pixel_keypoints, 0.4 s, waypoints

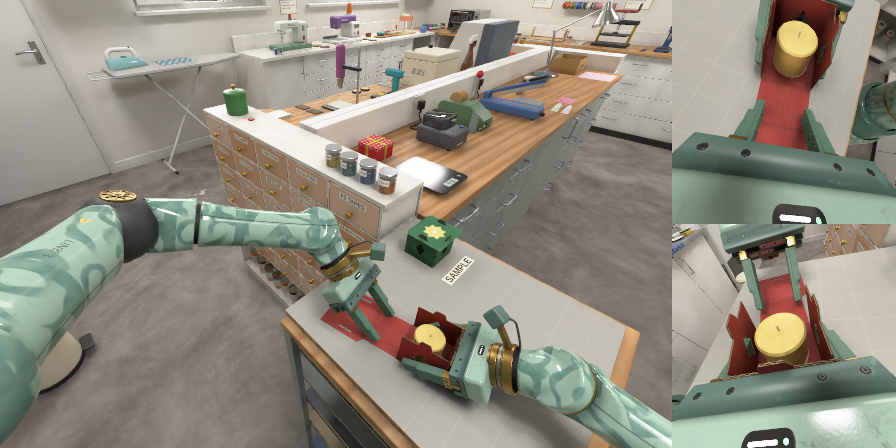R 150 215 538, -75 2 66, 56 -52 65, 81. L 83 185 569, 56 81 16, -56 51 -65, 52. Base. Camera 537, 0 -78 -62

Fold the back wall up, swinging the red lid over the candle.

R655706501572710504592648498 L500546477507637545523603533 B500500500
